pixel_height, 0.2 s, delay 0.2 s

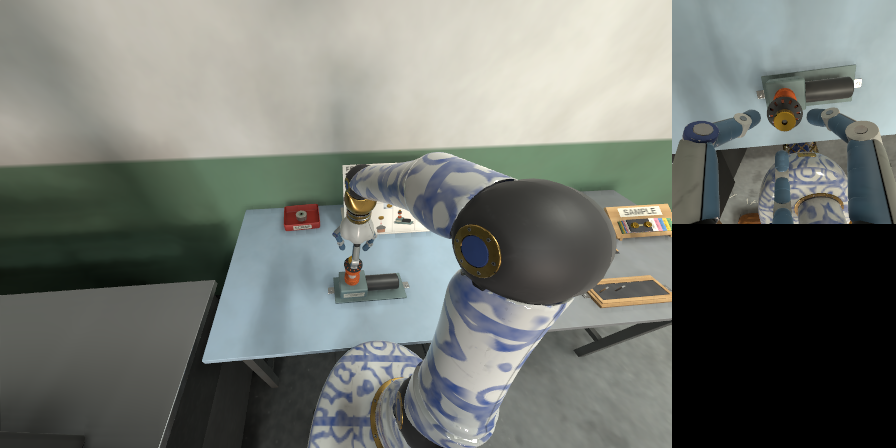R 53 528 404, -1 100 3, 85 2 -53, 61, tips 0 -39 146, 34 18 146, -34 17 147. Base. Camera 744, 0 71 70, 100 0 0

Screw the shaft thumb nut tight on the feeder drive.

R355243260526492506509t500496500i503503500m497504500 B500500500
